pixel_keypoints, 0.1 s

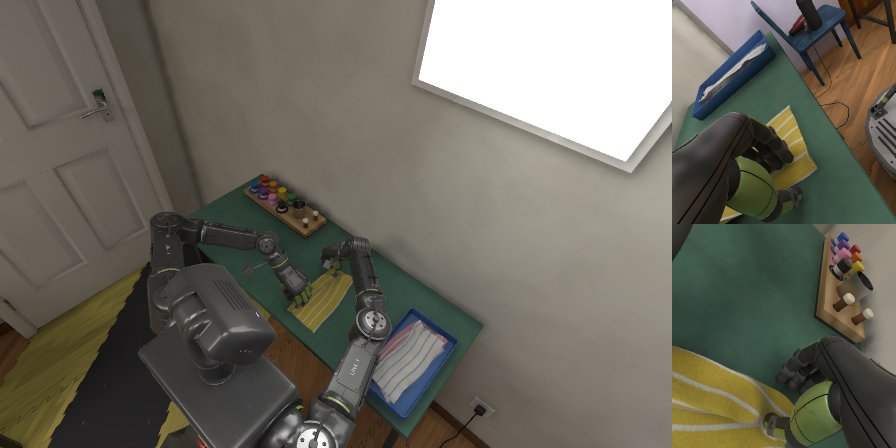R -15 162 1307, -1 72 69, -63 -54 56, 34, tips 15 23 124, 21 71 126, 4 71 125, -13 72 122, -27 74 110. L -139 255 1210, 1 72 69, -76 -44 48, 26, tips 15 -26 124, 21 -67 125, 4 -67 125, -12 -68 121, -27 -70 109. Base. Camera 1076, 5 -69 -72

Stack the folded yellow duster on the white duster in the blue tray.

R495532501500574498489558503t500500500i500499500m500501500r500499500l500500500 L454580500452607502463620498t500500500i500500500m500499500r500500500l500500500 B500500500
